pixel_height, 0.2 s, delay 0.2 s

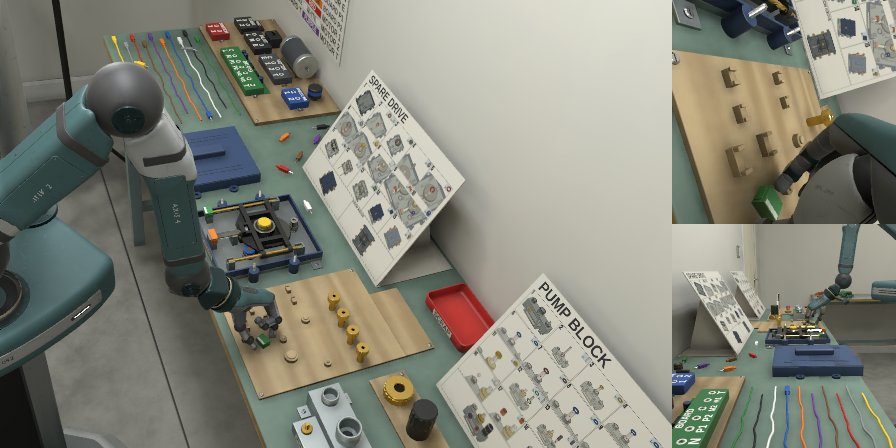R -3 1091 869, 29 92 -27, 72 -3 69, 16, tips 15 25 124, 15 68 125, 6 44 74. Base. Camera 1109, 8 67 74, 99 -12 0

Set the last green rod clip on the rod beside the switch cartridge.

R262337016500500500494t500504500i500495500m500500500
